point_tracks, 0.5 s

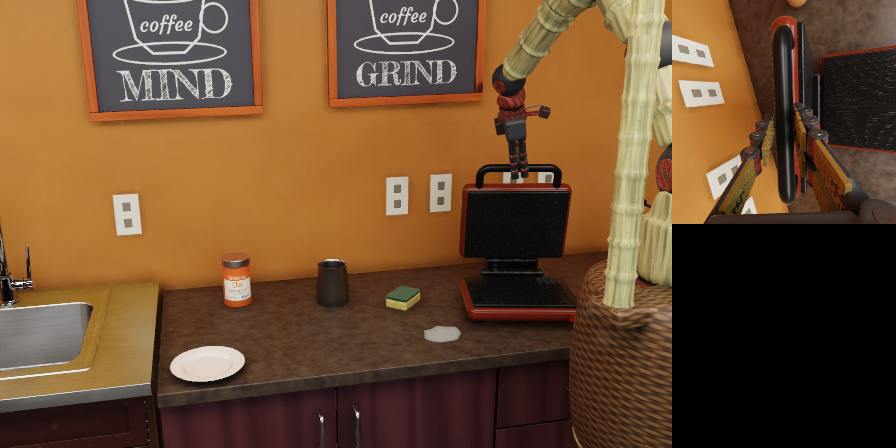R 496 -151 1927, 24 75 62, -4 64 -76, 23. Camera 1664, -2 -96 -29
0: (513.5, 130.7, 1.853)
1: (516.3, 162.7, 1.944)
2: (518.7, 171.9, 1.911)

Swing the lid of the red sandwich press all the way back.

0: (508.3, 125.2, 1.938)
1: (510.4, 154.9, 2.036)
2: (514.1, 168.2, 1.981)
